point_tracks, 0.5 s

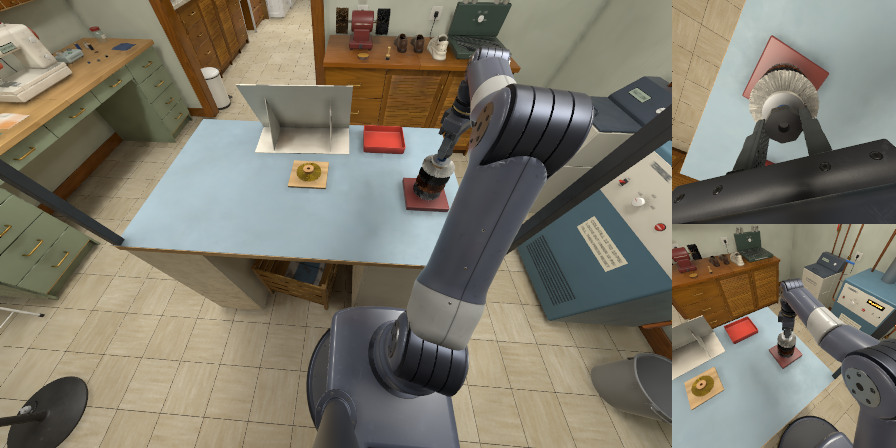R 334 -222 682, 0 56 83, -72 57 -38, 38. Base. Head 4 56. Camera 1492, 0 -56 -83
0: (463.3, 111.7, 0.582)
1: (449.7, 145.7, 0.693)
2: (439.5, 154.3, 0.671)
base: (0.000, 0.000, 0.000)
head: (0.068, 0.978)

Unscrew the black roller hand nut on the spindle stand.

0: (463.9, 111.9, 0.583)
1: (440.5, 145.5, 0.695)
2: (449.5, 155.2, 0.669)
head: (0.067, 0.976)
